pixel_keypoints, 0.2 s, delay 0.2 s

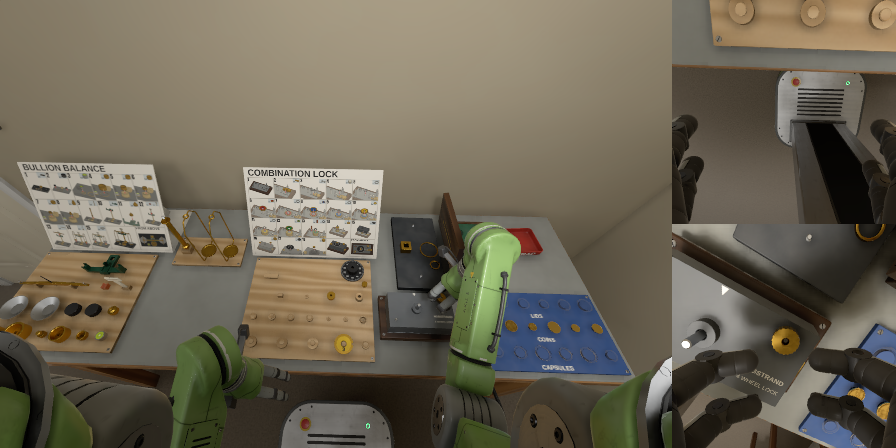R 296 196 729, -1 61 79, 88 -37 30, 33, tips 19 -24 130, 18 25 130, -18 25 131, -18 -25 130. L -183 350 599, 0 61 79, 100 2 -1, 126, tips 18 74 147, 18 -74 147, -18 -74 147, -18 74 147. Base. Camera 809, 0 -61 -79

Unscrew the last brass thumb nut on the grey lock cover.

R628579500602617500620603500t500500500i500500500m500499500r500500500 L399725500448741500382738500 B500500500
